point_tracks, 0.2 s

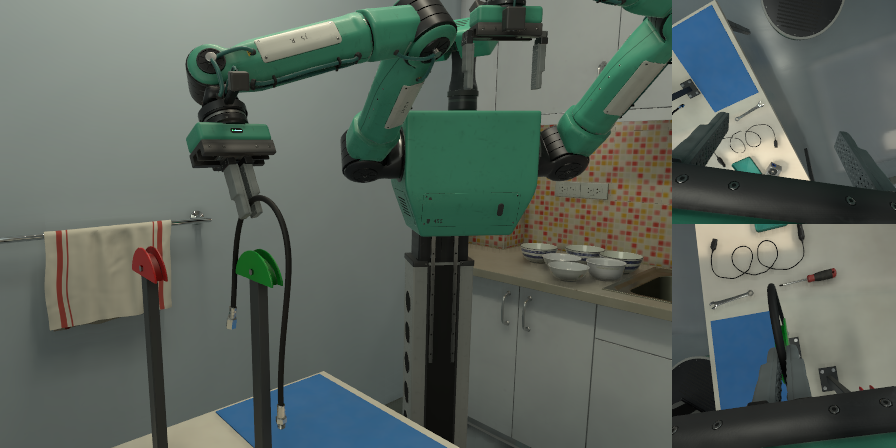R -119 -22 674, 30 93 -22, -77 10 -63, 6. L 289 -247 854, 1 99 15, 100 -2 7, 110. Camera 499, 0 -99 -15
0: (226.3, 129.6, 0.700)
1: (256.6, 206.5, 0.682)
2: (239.7, 208.1, 0.665)
10: (504.8, 8.3, 0.835)
11: (537.7, 81.3, 0.858)
12: (464.9, 81.1, 0.849)

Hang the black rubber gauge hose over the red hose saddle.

0: (218.1, 130.0, 0.697)
1: (246.4, 207.2, 0.677)
2: (233.3, 208.4, 0.664)
10: (504.8, 8.3, 0.836)
11: (537.7, 81.3, 0.859)
12: (464.9, 81.0, 0.850)
